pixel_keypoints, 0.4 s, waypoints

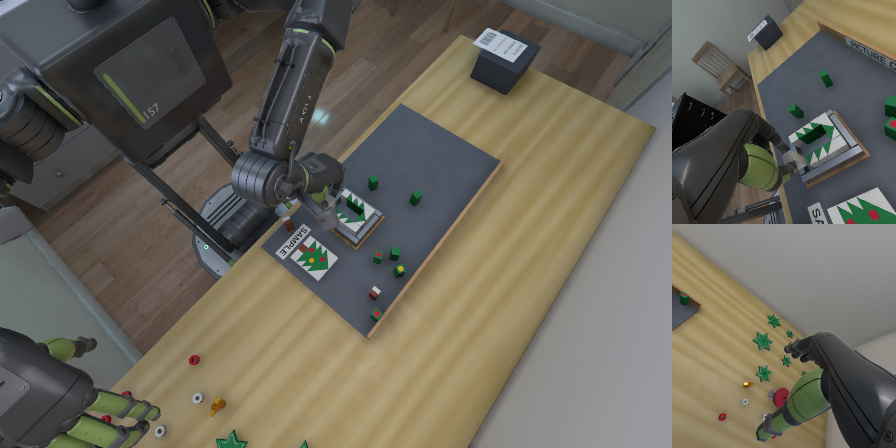R -251 178 368, 4 39 92, 77 58 -28, 96, tips 15 -12 123, 21 106 124, 4 106 125, -13 107 122, -28 104 102. L -15 -52 646, 4 39 92, -63 72 -28, 4, tips 15 -34 124, 16 -61 125, 7 -44 68, -10 -41 60, -21 -40 55. Base. Camera 672, -4 -40 -92

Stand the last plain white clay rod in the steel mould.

R180742500252679500310788500 L489420531490472527495464524t500495499i501505498m500500500r500500500l500500500 B500500500
